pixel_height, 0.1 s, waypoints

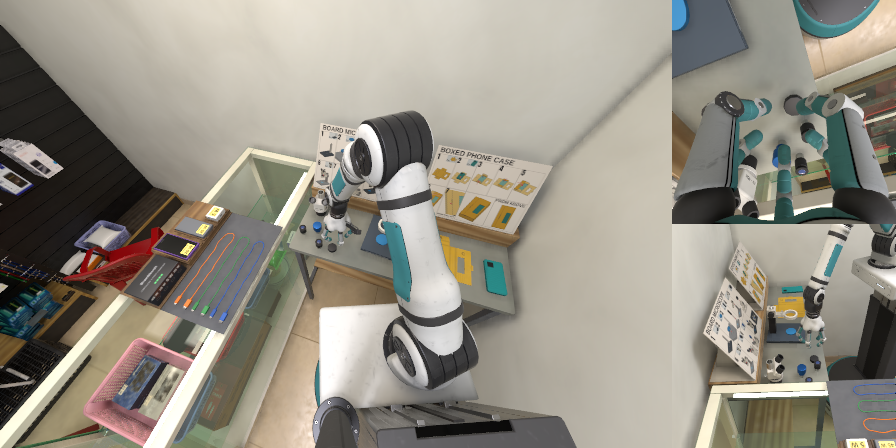R 8 811 509, 1 100 0, -100 1 8, 58, tips 0 -37 147, 35 -11 146, 22 30 146, -21 30 147, -35 -11 146. Base. Camera 927, 0 82 57, 100 0 0

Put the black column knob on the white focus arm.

R333237096500504501501t500500500i501500501m500500500r500501500l500500500 B500500500
